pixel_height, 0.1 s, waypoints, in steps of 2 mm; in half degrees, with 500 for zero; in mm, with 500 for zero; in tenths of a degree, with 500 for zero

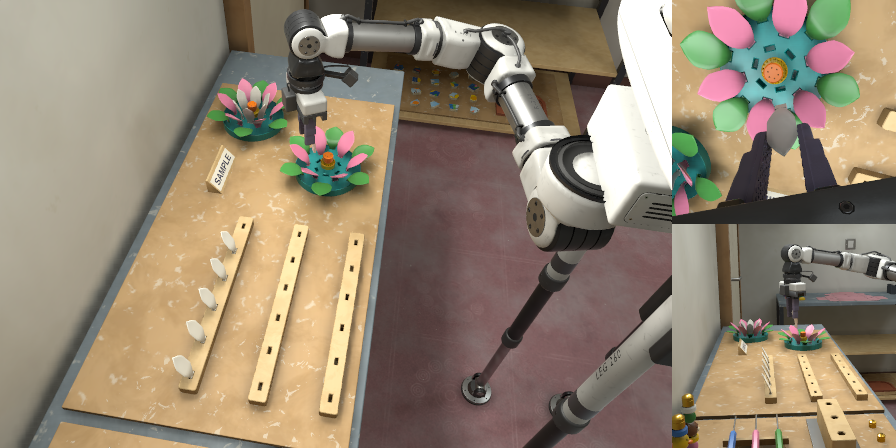R -31 712 830, 1 100 1, 35 1 -94, 25. Base. Camera 1652, 3 77 64, 100 -4 0

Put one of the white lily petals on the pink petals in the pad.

R308147449500500500496 B500500500
